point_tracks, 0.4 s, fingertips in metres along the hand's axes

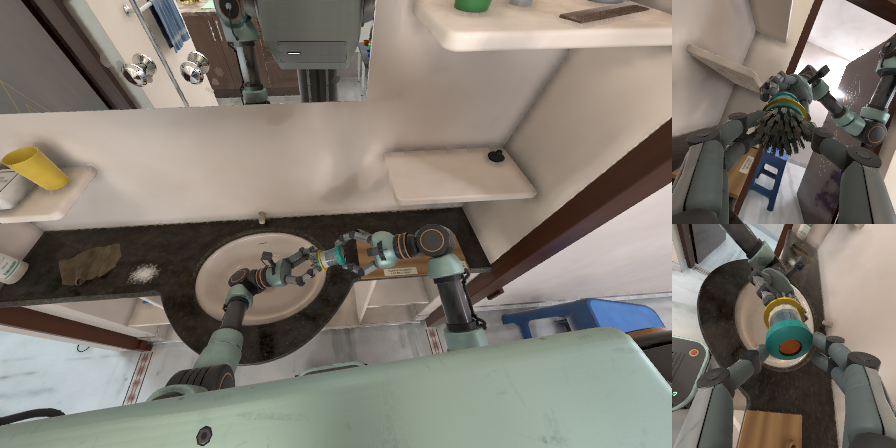R 28 87 638, -80 22 55, -20 -98 9, 46, tips 0 -25 148, 12 38 150, -12 39 147. L -55 107 653, 93 -31 -21, 1 59 -81, 39, tips 0 28 145, 12 -28 146, -12 -28 146. Base. Camera 1604, 0 -58 -82
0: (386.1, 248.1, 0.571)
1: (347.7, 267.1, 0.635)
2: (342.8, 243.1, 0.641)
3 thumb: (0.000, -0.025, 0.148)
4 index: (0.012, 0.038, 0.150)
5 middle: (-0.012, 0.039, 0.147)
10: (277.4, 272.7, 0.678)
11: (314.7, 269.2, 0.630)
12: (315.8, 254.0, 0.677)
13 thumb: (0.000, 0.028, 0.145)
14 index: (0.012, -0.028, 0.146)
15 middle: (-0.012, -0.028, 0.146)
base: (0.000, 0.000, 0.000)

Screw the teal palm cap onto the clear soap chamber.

0: (383.7, 243.6, 0.569)
1: (345.8, 265.0, 0.626)
2: (343.4, 246.6, 0.646)
3 thumb: (0.000, -0.018, 0.147)
4 index: (0.012, 0.025, 0.149)
10: (278.4, 273.1, 0.679)
11: (318.4, 268.6, 0.652)
12: (313.8, 253.5, 0.657)
13 thumb: (0.000, 0.003, 0.136)
14 index: (0.012, -0.009, 0.140)
15 middle: (-0.012, -0.009, 0.141)
